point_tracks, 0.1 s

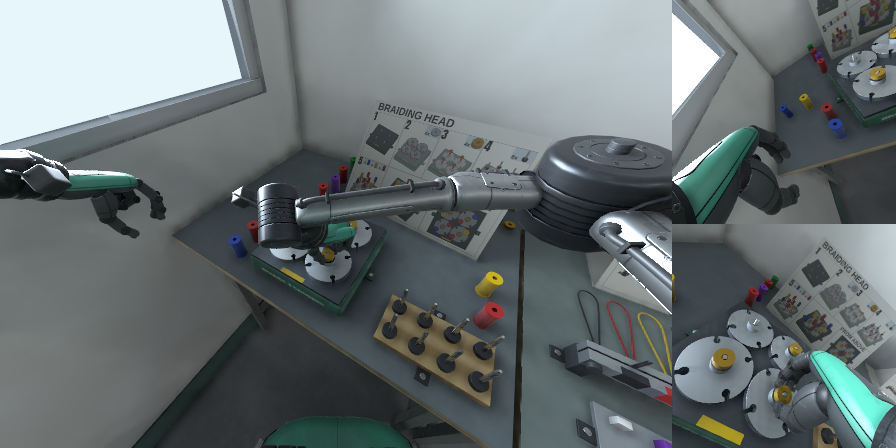R -21 63 473, 0 71 70, 56 -59 59, 17, tips 12 31 123, 24 61 124, 5 66 124, -10 43 56, -22 42 51. L -380 -4 446, 1 71 70, -28 68 -68, 38, tips 15 -20 124, 24 -73 125, 6 -73 126, -10 -40 66, -21 -39 60. Base. Head 1 36. Camera 469, 0 -71 -71
0: (322.5, 210.2, 0.389)
1: (319.7, 258.8, 0.462)
2: (329.9, 247.1, 0.484)
3: (0.012, 0.031, 0.123)
4: (0.024, 0.061, 0.124)
5: (0.005, 0.066, 0.124)
6: (-0.010, 0.043, 0.056)
7: (-0.022, 0.042, 0.051)
10: (98.7, 167.9, 0.361)
11: (130.7, 231.4, 0.426)
12: (155.9, 211.8, 0.466)
13: (0.015, -0.020, 0.124)
14: (0.024, -0.073, 0.125)
15: (0.006, -0.073, 0.126)
16: (-0.010, -0.040, 0.066)
17: (-0.021, -0.039, 0.060)
base: (0.000, 0.000, 0.000)
head: (0.017, 0.628)

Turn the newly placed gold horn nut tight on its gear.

0: (323.2, 209.8, 0.390)
1: (321.5, 255.1, 0.469)
2: (330.2, 250.0, 0.479)
3: (0.023, 0.057, 0.113)
4: (0.022, 0.054, 0.122)
5: (0.005, 0.051, 0.118)
6: (-0.010, 0.043, 0.055)
10: (99.0, 167.9, 0.362)
11: (130.9, 231.4, 0.426)
12: (156.1, 211.7, 0.466)
head: (0.020, 0.629)
